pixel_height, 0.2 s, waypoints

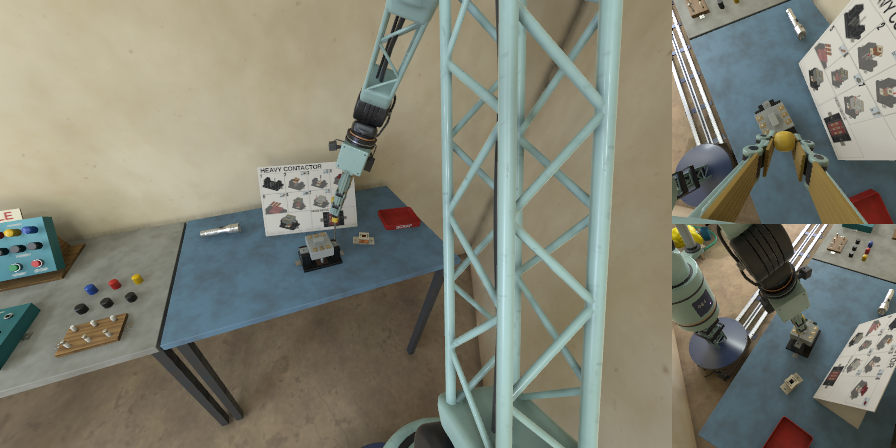R 4 484 726, -27 96 4, 28 4 96, 32. Base. Head -20 38. Camera 725, 0 61 79, 100 0 0

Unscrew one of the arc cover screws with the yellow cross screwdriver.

R336205239502459499468 B500500500
